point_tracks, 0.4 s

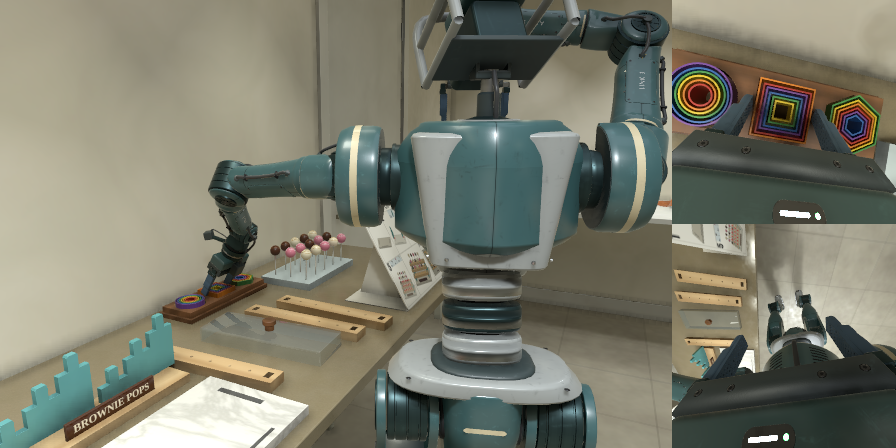R 293 -216 1087, 2 98 21, 98 2 -17, 110. L -344 179 1465, -45 78 43, 48 -19 85, 83. Base. Camera 527, -2 -98 -21
0: (474.1, 63.9, 1.061)
1: (440.7, 122.7, 1.098)
2: (503.2, 122.0, 1.076)
10: (230.9, 253.5, 1.414)
11: (227.8, 279.8, 1.509)
12: (203.3, 290.4, 1.422)
base: (0.000, 0.000, 0.000)

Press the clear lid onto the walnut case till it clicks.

0: (474.0, 63.9, 1.062)
1: (440.7, 122.7, 1.098)
2: (503.2, 122.0, 1.076)
10: (233.0, 242.4, 1.395)
11: (224.3, 272.2, 1.471)
12: (209.9, 278.4, 1.416)
